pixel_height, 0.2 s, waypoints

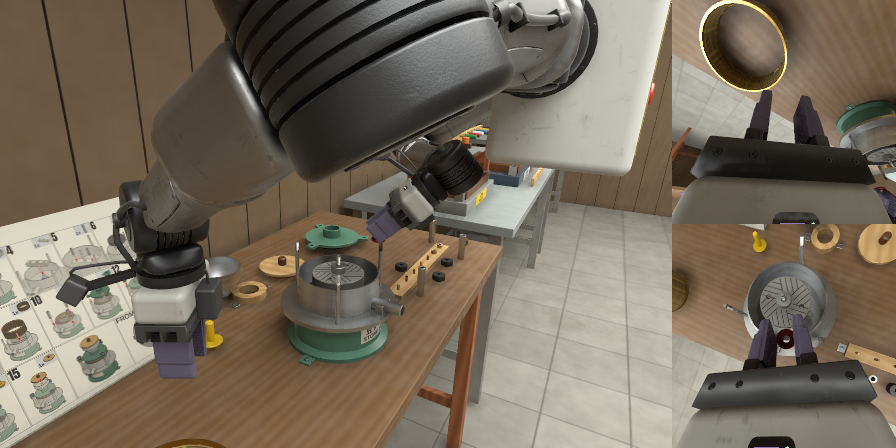R 79 281 763, -74 67 5, 7 -1 100, 23. L -173 316 428, 0 100 0, 1 0 100, 30. Base. Camera 505, 0 34 94, 100 -1 0

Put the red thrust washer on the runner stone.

R351229222499496501477 L183355190500500500500 B500500500
